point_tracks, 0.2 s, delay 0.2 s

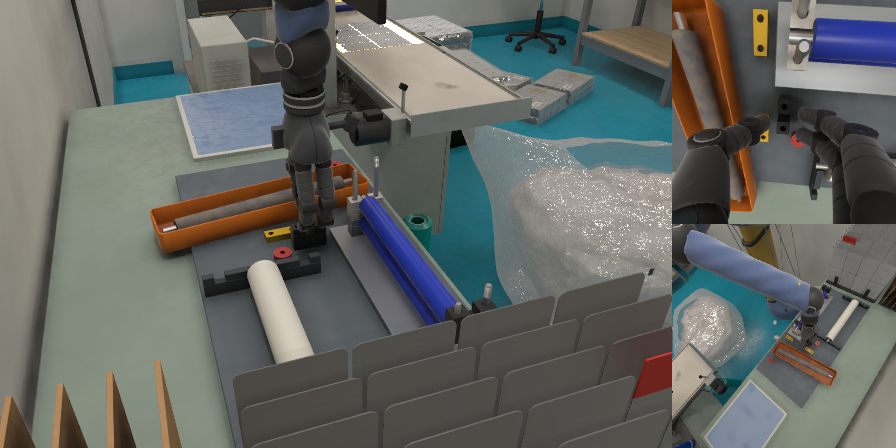R -46 -23 959, 0 81 58, 32 55 -77, 33, tips 0 -29 176, 15 27 177, -15 27 178. Base. Camera 1442, -2 -84 -54
0: (304.5, 142.4, 0.889)
1: (302.0, 200.1, 0.979)
2: (311.4, 218.0, 0.938)
3: (0.000, -0.029, 0.176)
4: (0.015, 0.027, 0.177)
5: (-0.015, 0.027, 0.178)
base: (0.000, 0.000, 0.000)

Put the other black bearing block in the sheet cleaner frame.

0: (304.9, 160.0, 0.906)
1: (302.2, 215.1, 0.997)
2: (311.5, 233.3, 0.956)
